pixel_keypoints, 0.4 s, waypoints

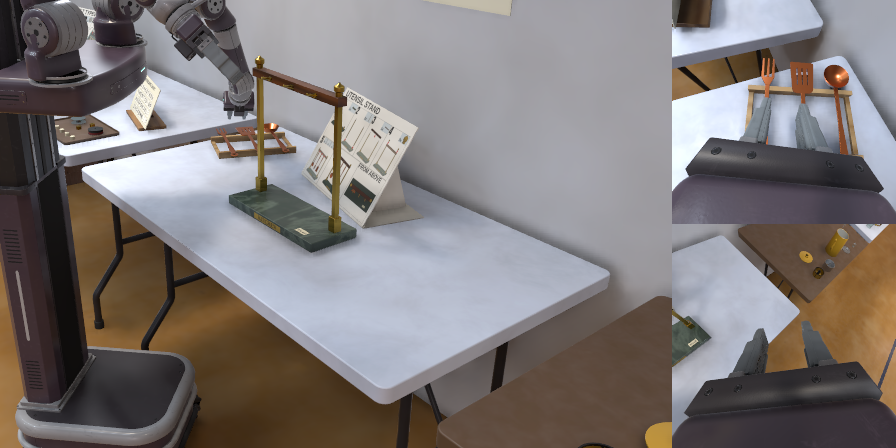R -199 -290 1453, 69 73 2, 0 3 -100, 48. L -327 -362 2484, -19 29 94, 98 -2 20, 36. Base. Camera 1622, 3 -91 -42

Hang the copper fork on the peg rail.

R354207500399280500394271500 L396330509400352509383353507 B500500500
